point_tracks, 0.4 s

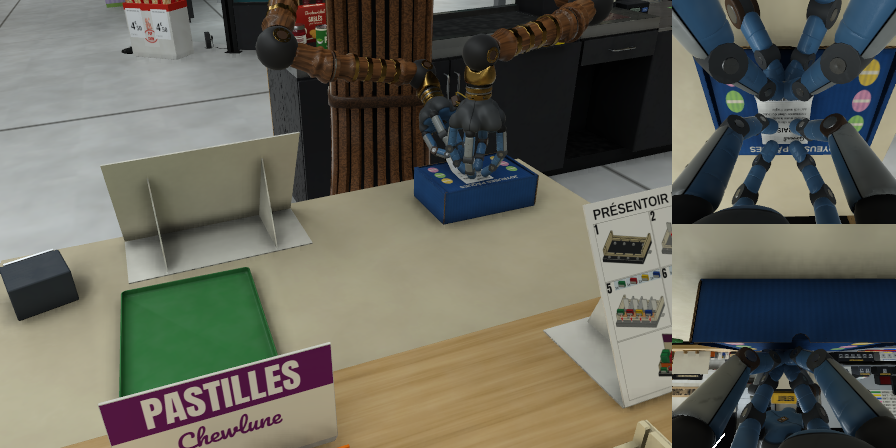R 319 -177 1563, 28 85 -44, 77 -48 -43, 0, tips 0 -9 177, 9 0 178, -1 10 178, -10 0 178. L 344 -137 1494, 6 89 46, 45 -43 78, 29, tips 0 25 179, 25 0 179, 0 -24 179, -24 0 179. Base. Camera 735, -5 -87 -49
0: (441.3, 118.6, 1.615)
1: (454.8, 156.7, 1.567)
2: (461.4, 152.6, 1.559)
3: (0.000, -0.009, 0.177)
4: (0.009, 0.000, 0.178)
5: (-0.001, 0.010, 0.178)
6: (-0.010, 0.000, 0.178)
10: (476.4, 120.7, 1.440)
11: (476.8, 164.0, 1.514)
12: (471.3, 171.2, 1.475)
13: (0.000, 0.025, 0.179)
14: (0.025, 0.000, 0.179)
15: (0.000, -0.024, 0.179)
16: (-0.024, 0.000, 0.179)
base: (0.000, 0.000, 0.000)

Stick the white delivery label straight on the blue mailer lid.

0: (441.4, 118.5, 1.616)
1: (454.9, 156.6, 1.567)
2: (461.4, 152.5, 1.559)
3: (0.001, 0.013, 0.162)
4: (-0.028, 0.000, 0.146)
5: (0.000, -0.028, 0.147)
6: (0.028, 0.000, 0.147)
10: (476.0, 126.6, 1.448)
11: (476.3, 169.3, 1.522)
12: (470.8, 176.6, 1.483)
15: (0.000, -0.025, 0.179)
16: (-0.025, 0.000, 0.179)
